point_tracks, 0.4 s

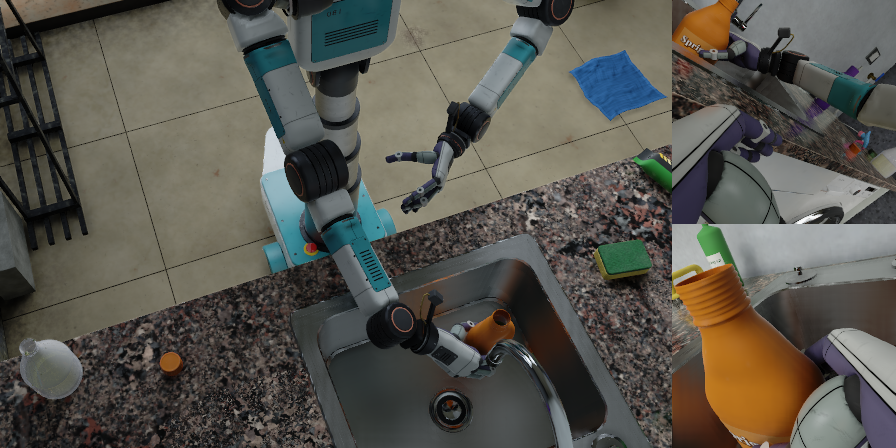R 293 231 1432, 66 -12 74, 55 75 -36, 54, tips 15 12 123, 21 81 123, 4 81 123, -13 80 120, -28 73 107. L 135 -91 1558, -96 26 -1, -24 -85 46, 93, tips 15 10 122, 21 -104 119, 4 -105 123, -13 -106 120, -28 -101 99. Camera 2249, 2 -48 -88
0: (451.7, 357.1, 1.342)
1: (472.9, 326.0, 1.445)
2: (496.6, 356.5, 1.418)
3: (0.015, 0.012, 0.123)
4: (0.021, 0.081, 0.123)
5: (0.004, 0.081, 0.123)
6: (-0.013, 0.080, 0.120)
7: (-0.028, 0.073, 0.107)
10: (452.5, 165.4, 1.560)
11: (391.0, 158.6, 1.584)
12: (405.9, 202.5, 1.532)
13: (0.015, 0.010, 0.122)
14: (0.021, -0.104, 0.119)
15: (0.004, -0.105, 0.123)
16: (-0.013, -0.106, 0.120)
17: (-0.028, -0.101, 0.099)

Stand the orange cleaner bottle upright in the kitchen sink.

0: (450.3, 359.6, 1.355)
1: (473.8, 331.6, 1.455)
2: (492.4, 355.7, 1.434)
3: (0.019, 0.063, 0.100)
4: (0.020, 0.047, 0.116)
5: (0.004, 0.060, 0.118)
6: (-0.012, 0.075, 0.118)
7: (-0.027, 0.069, 0.107)
10: (450.9, 169.6, 1.574)
11: (390.0, 162.8, 1.599)
12: (404.7, 206.4, 1.547)
13: (0.015, 0.009, 0.122)
